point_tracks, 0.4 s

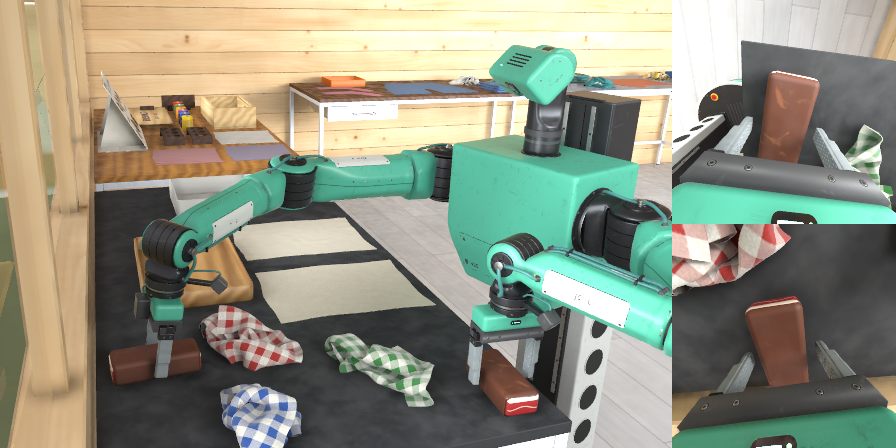R -312 229 1190, -18 94 27, 39 32 -86, 90. L 279 251 1153, -3 94 33, -97 6 -25, 90. Base. Camera 649, 2 -94 -33
0: (163.3, 291.5, 1.157)
1: (150.8, 339.7, 1.237)
2: (161.0, 370.7, 1.142)
10: (508.5, 307.3, 1.113)
11: (470.6, 375.1, 1.139)
12: (529.5, 367.6, 1.167)
base: (0.000, 0.000, 0.000)

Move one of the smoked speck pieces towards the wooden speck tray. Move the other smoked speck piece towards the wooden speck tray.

0: (162.4, 298.7, 1.161)
1: (149.8, 346.4, 1.241)
2: (159.9, 377.8, 1.146)
10: (507.8, 315.0, 1.118)
11: (470.0, 382.2, 1.144)
12: (528.7, 374.7, 1.172)
